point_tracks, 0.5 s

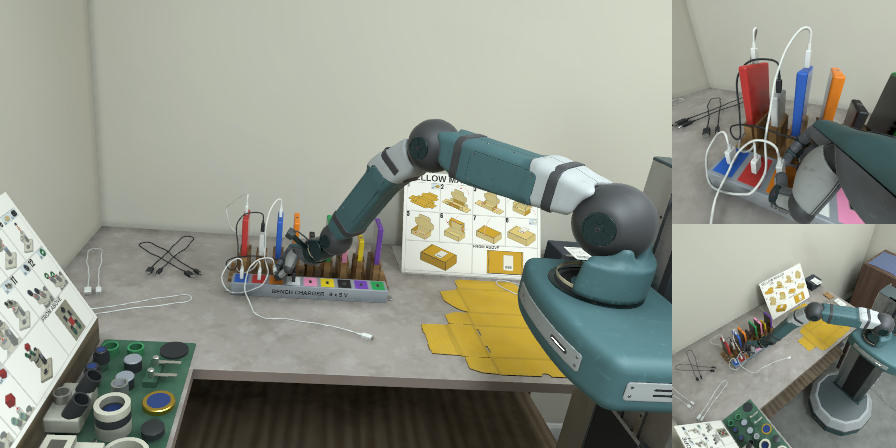R -157 131 1434, -68 70 21, -5 -34 94, 4, tips 17 33 107, 18 59 110, 6 45 63. Base. Camera 707, 10 -93 -37
0: (304.9, 241.6, 1.408)
1: (273.2, 276.2, 1.422)
2: (273.7, 272.2, 1.445)
3: (0.017, 0.033, 0.107)
4: (0.018, 0.059, 0.110)
5: (0.006, 0.045, 0.063)
base: (0.000, 0.000, 0.000)

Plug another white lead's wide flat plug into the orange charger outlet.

0: (304.4, 241.7, 1.409)
1: (274.1, 277.2, 1.426)
2: (274.4, 273.8, 1.444)
3: (0.021, 0.061, 0.087)
4: (0.024, 0.031, 0.087)
